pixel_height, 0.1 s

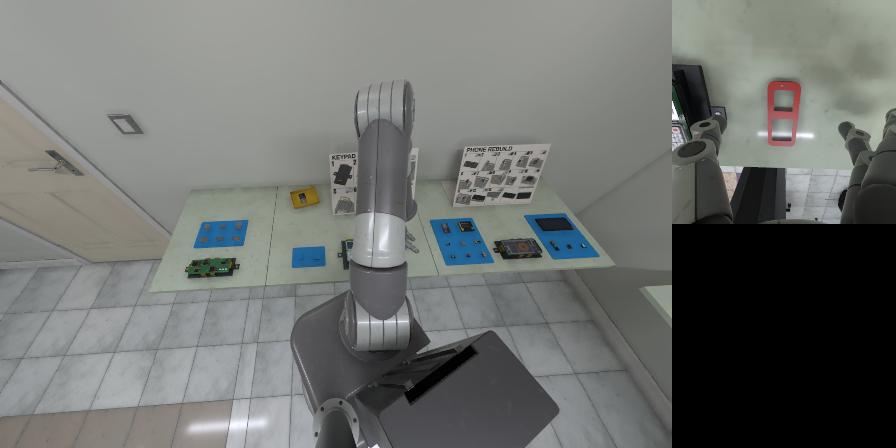R 220 867 482, 0 100 0, 100 0 5, 150, tips 0 -88 176, 30 124 158, 0 85 178, -30 125 157. Base. Head -28 55. Camera 916, 0 82 57, 100 0 0

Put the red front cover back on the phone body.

R385247047500500500481t500511500i500501499m500489500r500500500 B500500500
